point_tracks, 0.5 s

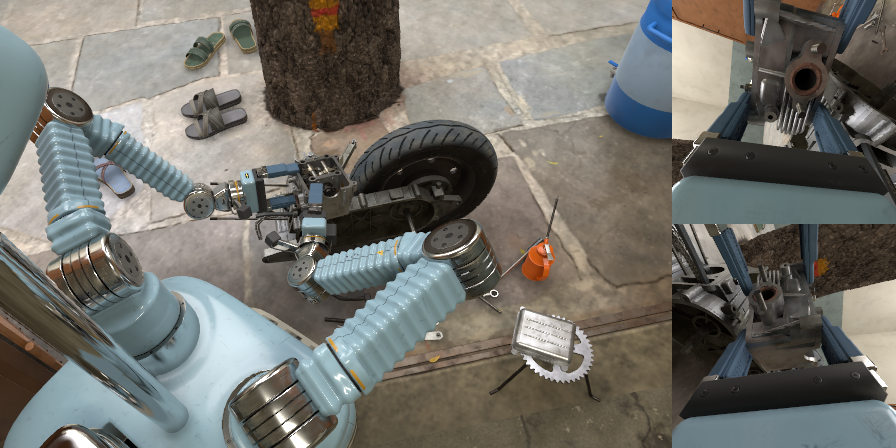R -44 -44 1116, 2 -69 73, 1 -73 -69, 84. L -99 -95 1170, 96 -19 21, -1 72 69, 82. Camera 1238, -6 -59 -81
0: (313.2, 241.1, 1.029)
1: (316.3, 220.2, 1.152)
2: (315.5, 185.7, 1.080)
10: (243.2, 192.0, 1.144)
11: (294.4, 199.2, 1.205)
12: (292.3, 165.9, 1.135)

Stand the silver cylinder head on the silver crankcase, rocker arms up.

0: (291.7, 237.1, 1.089)
1: (298.6, 212.6, 1.204)
2: (295.9, 184.6, 1.135)
10: (230.9, 185.4, 1.201)
11: (280.9, 189.8, 1.255)
12: (277.2, 162.1, 1.187)
